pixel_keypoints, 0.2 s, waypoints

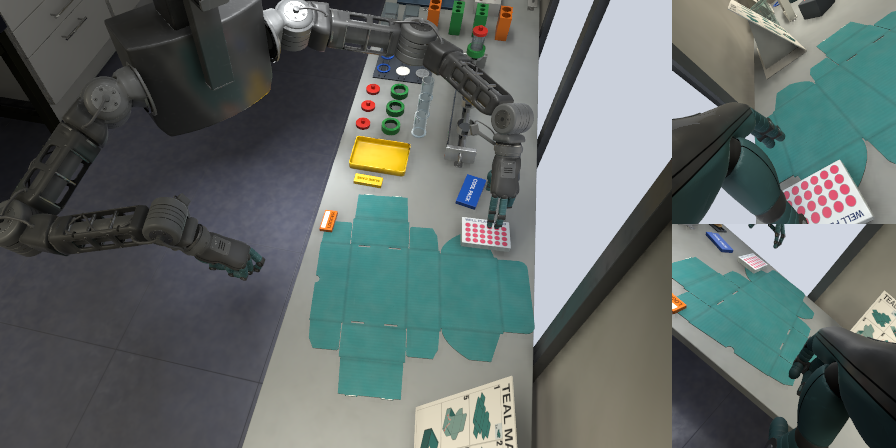R -216 103 1151, 1 58 81, 100 6 -6, 30, tips 16 16 107, 16 78 108, 6 44 74, -10 40 66. L 390 -47 1306, 2 58 81, 7 -81 58, 96, tips 15 12 123, 24 -105 124, 6 -106 125, -10 -40 66. Base. Camera 1178, -2 -58 -81

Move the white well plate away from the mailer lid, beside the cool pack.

R392522500391567500413569499t500500501i499500500m500500500r500500500 L664432512t500500500i500500500m500500500r500500500 B500500500
